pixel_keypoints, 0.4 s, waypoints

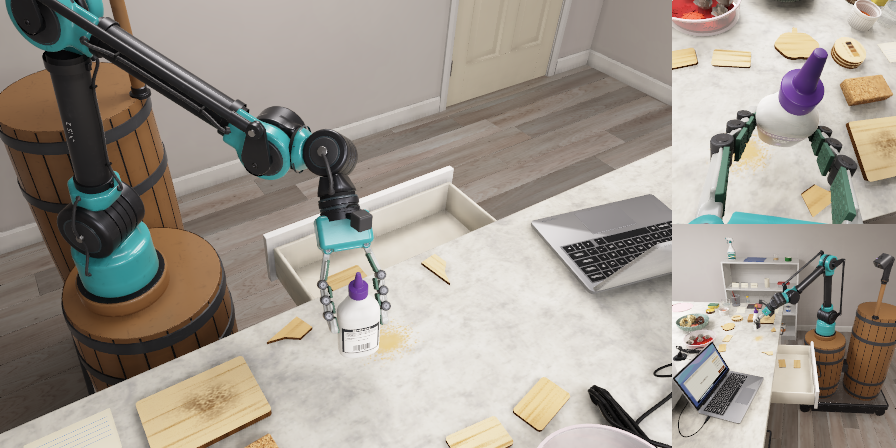R 33 144 907, 16 99 -4, -98 16 -14, 64. Camera 969, -1 -76 -65

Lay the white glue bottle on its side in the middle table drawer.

R512500491548609493500621496
